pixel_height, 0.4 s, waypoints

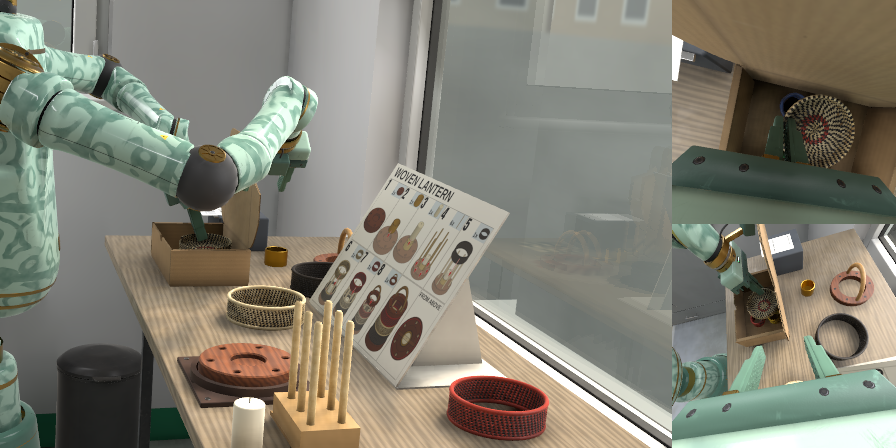R -103 320 1804, -19 75 63, 95 -1 31, 55. L -235 471 2018, 32 94 11, 32 1 -95, 4. Base. Camera 535, 2 21 98, 100 -8 0

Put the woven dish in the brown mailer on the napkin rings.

R263182215 L200235059500500500496 B500500500
